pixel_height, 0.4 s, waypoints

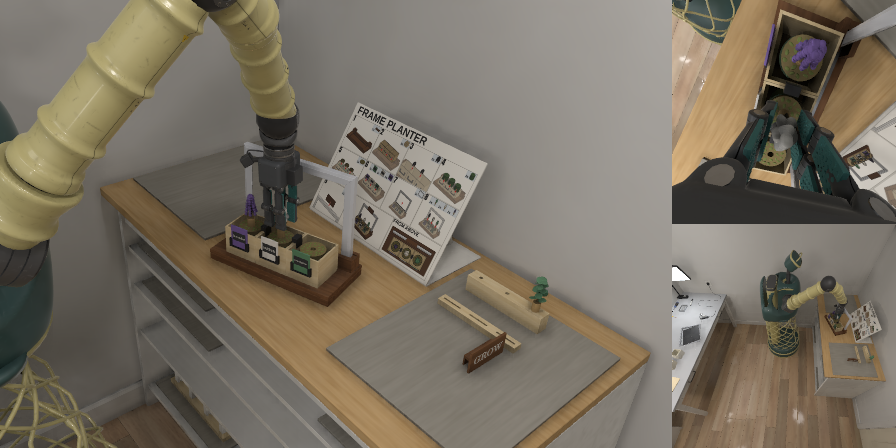R -87 769 1265, 2 100 1, 52 -2 86, 29. Base. Camera 915, 2 53 85, 100 -4 0

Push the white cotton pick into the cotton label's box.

R280216143500500500490 B500500500
